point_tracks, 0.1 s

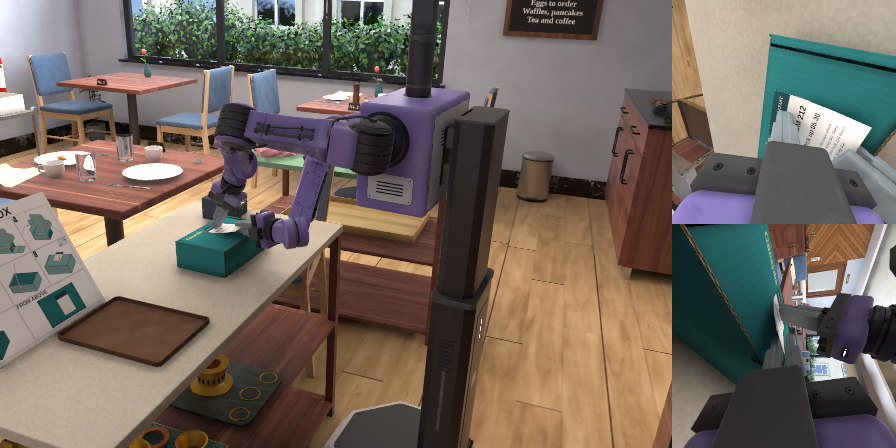R -269 8 1680, -77 -8 63, -14 -95 -29, 9. L -346 -3 1715, -41 78 48, 83 54 -17, 0. Base. Camera 722, 3 -93 -36
0: (270.0, 229.2, 1.604)
1: (241.4, 230.4, 1.684)
2: (239.5, 220.9, 1.675)
10: (229.4, 188.8, 1.657)
11: (218.8, 223.8, 1.713)
12: (213.4, 220.1, 1.716)
base: (0.000, 0.000, 0.000)

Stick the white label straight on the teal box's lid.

0: (270.3, 229.2, 1.604)
1: (241.7, 230.5, 1.684)
2: (239.8, 220.8, 1.675)
10: (229.3, 189.7, 1.659)
11: (218.8, 224.7, 1.714)
12: (213.3, 221.1, 1.718)
